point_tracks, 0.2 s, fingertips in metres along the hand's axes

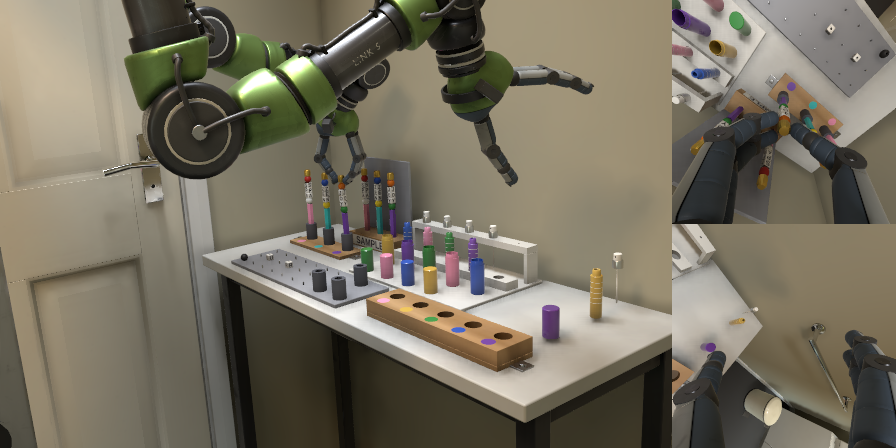R 274 -124 923, 81 45 38, 55 -80 -24, 126, tips 0 -75 146, 12 74 147, -12 74 147. L 11 -100 1455, 8 97 24, -93 -1 36, 12, tips 0 15 145, 12 -14 147, -12 -14 146. Base. Camera 416, -7 -97 -24
0: (474.8, 82.1, 0.878)
1: (507.7, 174.2, 0.941)
2: (576.4, 82.7, 0.906)
3 thumb: (0.000, -0.075, 0.146)
4 index: (0.012, 0.074, 0.147)
5 middle: (-0.012, 0.074, 0.147)
10: (336.1, 117.7, 1.427)
11: (333.4, 175.4, 1.461)
12: (347.6, 175.2, 1.449)
13 thumb: (0.000, 0.015, 0.145)
14 index: (0.012, -0.014, 0.147)
15 middle: (-0.012, -0.014, 0.146)
base: (0.000, 0.000, 0.000)

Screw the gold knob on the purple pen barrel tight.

10: (336.1, 117.2, 1.427)
11: (332.2, 175.3, 1.457)
12: (347.5, 174.6, 1.453)
15 middle: (-0.012, -0.014, 0.147)
